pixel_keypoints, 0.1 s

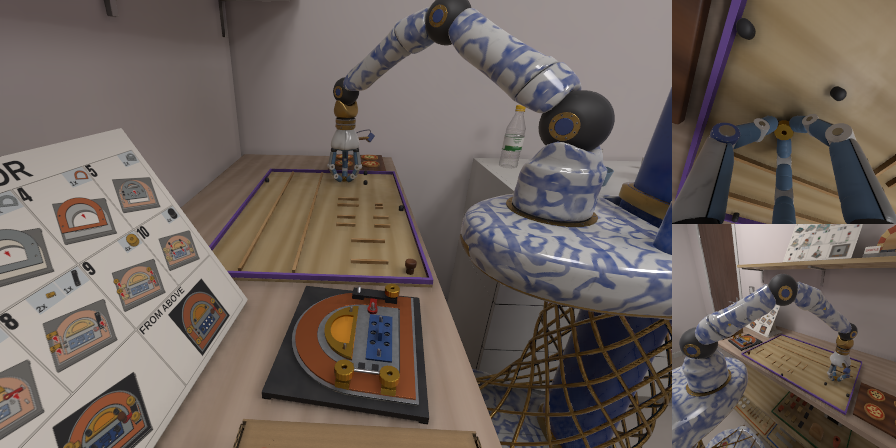R 27 -147 1090, -1 91 42, -4 42 -90, 17, tips 0 -17 146, 14 8 146, -15 8 146. Base. Camera 348, 1 -91 -42

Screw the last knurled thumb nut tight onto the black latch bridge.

R508370499508426493507429505t500506498i493496496m507496497 B500500500
